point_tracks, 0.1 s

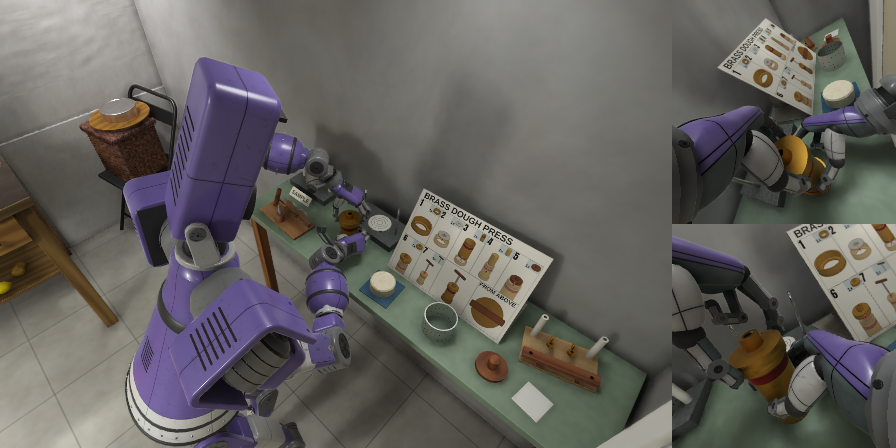R 47 34 1310, -11 -22 97, 99 -11 9, 54, tips 15 12 125, 23 81 125, 6 81 125, -10 43 56. L 46 -21 1265, 2 70 71, -97 -15 17, 66, tips 28 -6 124, 22 -88 126, 3 -85 126, -10 -43 56. Base. Camera 1854, -1 -70 -71
0: (354.5, 242.6, 1.194)
1: (338.1, 234.3, 1.307)
2: (359.7, 231.9, 1.314)
3: (0.015, 0.012, 0.125)
4: (0.023, 0.081, 0.125)
5: (0.006, 0.081, 0.125)
6: (-0.010, 0.043, 0.056)
10: (349.5, 188.3, 1.179)
11: (336.4, 214.5, 1.272)
12: (362.1, 218.4, 1.257)
13: (0.028, -0.006, 0.124)
14: (0.022, -0.088, 0.126)
15: (0.003, -0.085, 0.126)
16: (-0.010, -0.043, 0.056)
base: (0.000, 0.000, 0.000)

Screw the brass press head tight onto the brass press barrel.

0: (355.1, 242.4, 1.195)
1: (340.2, 234.1, 1.308)
2: (357.4, 232.0, 1.314)
3: (0.014, 0.051, 0.114)
4: (0.022, 0.062, 0.122)
5: (0.006, 0.063, 0.121)
6: (-0.010, 0.042, 0.057)
10: (349.5, 187.3, 1.176)
11: (335.8, 213.4, 1.270)
12: (362.7, 217.7, 1.254)
13: (0.026, -0.003, 0.124)
14: (0.022, -0.090, 0.126)
15: (0.003, -0.087, 0.126)
16: (-0.010, -0.043, 0.055)
